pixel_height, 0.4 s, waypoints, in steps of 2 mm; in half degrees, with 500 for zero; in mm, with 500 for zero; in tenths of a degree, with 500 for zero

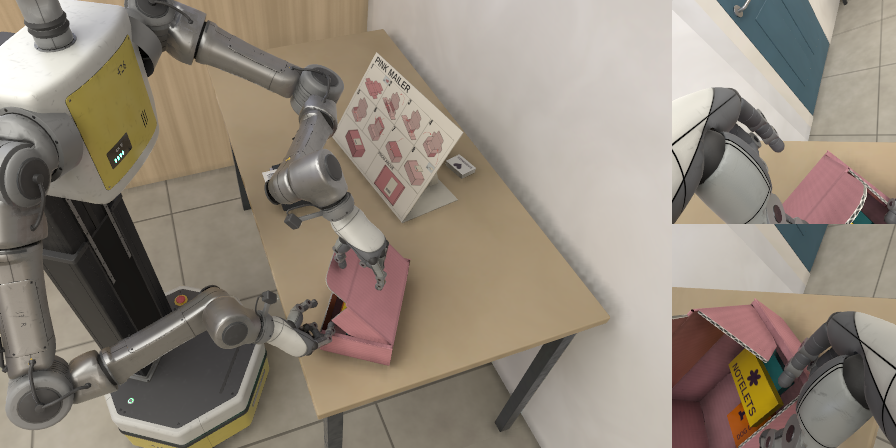R -29 983 590, 49 40 78, 58 51 -63, 28, tips 13 19 134, 18 78 135, 7 47 80, -11 44 71. L 49 842 602, 0 100 0, -84 0 55, 47, tips 11 -7 134, 16 -95 135, 7 -47 80, -11 -43 71. Base. Camera 1884, 0 75 66, 100 0 0

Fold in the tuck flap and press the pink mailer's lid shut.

R321316448501500502505t500500500i496511500m500499499r500500500 L351274514500495500501t500501500i500500500m500500500r500500500 B500500500
